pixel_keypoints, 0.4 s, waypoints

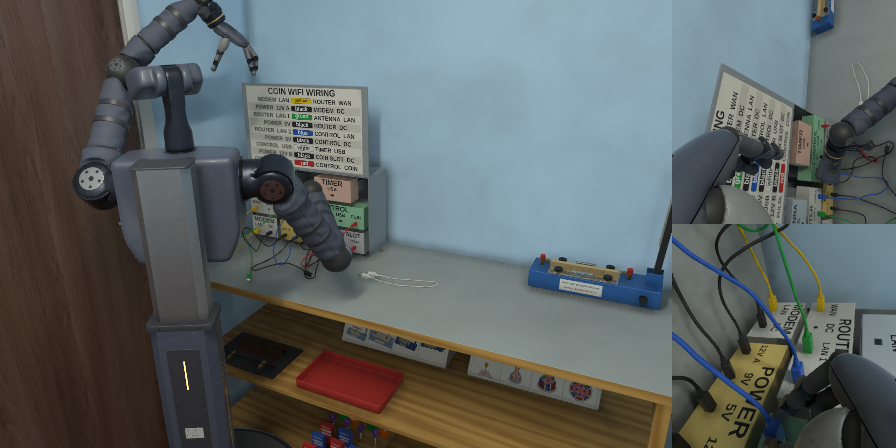R -106 -26 2088, 37 44 82, -87 -15 47, 2, tips 16 35 124, 18 60 125, 7 45 63, -10 43 55, -22 42 51. L -309 -467 1711, -13 87 48, -98 -5 -18, 96, tips 15 12 123, 21 -106 124, 4 -106 125, -13 -107 122, -28 -104 102. Base. Camera 1599, -3 -94 -35

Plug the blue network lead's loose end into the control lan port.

R459465504473488505471488502t504533484i504469484r500500500l500500500 L400208501t500500500i500500500m500500500 B500500500
